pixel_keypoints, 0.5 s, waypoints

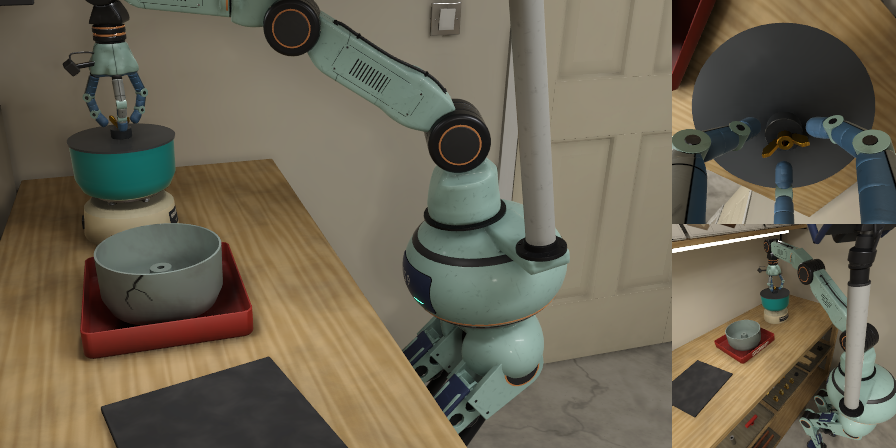R -418 -202 1400, 0 92 40, -38 -37 85, 50, tips 0 -33 146, 28 16 147, -28 16 146. Base. Camera 585, 0 -92 -38

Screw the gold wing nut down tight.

R277250500304343521266343479t500500500i500500500m501499500 B500500500
